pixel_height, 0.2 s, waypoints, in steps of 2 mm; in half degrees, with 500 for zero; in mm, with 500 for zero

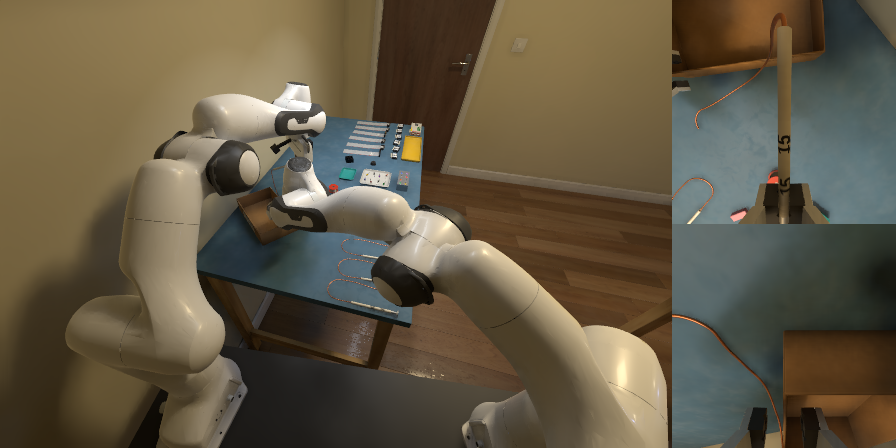R -165 648 739, -21 93 31, -83 0 -56, 26. L -148 535 922, -8 100 -4, -45 0 89, 7. Camera 1519, 0 69 72, 100 0 0

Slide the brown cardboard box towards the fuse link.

R292215427500500500500 L298160492500500500494
